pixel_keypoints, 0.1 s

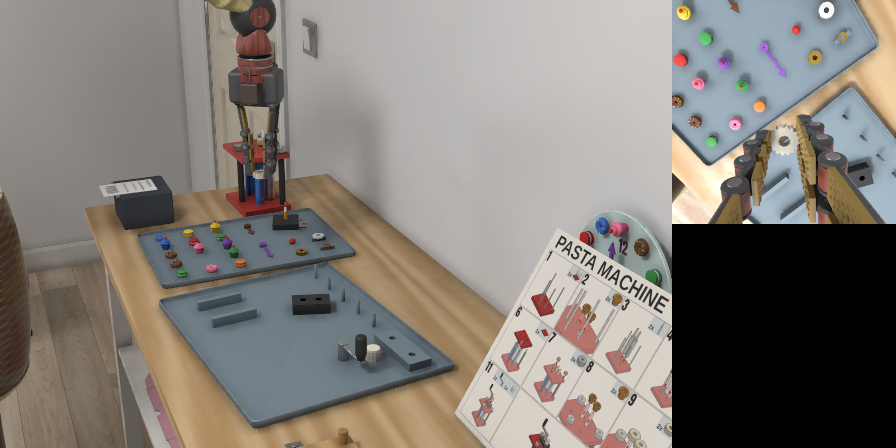R -141 -110 1726, 1 93 37, 98 6 -20, 23. Base. Camera 745, -1 -93 -37

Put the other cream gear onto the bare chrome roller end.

R422300527415391526434392528 B500500500
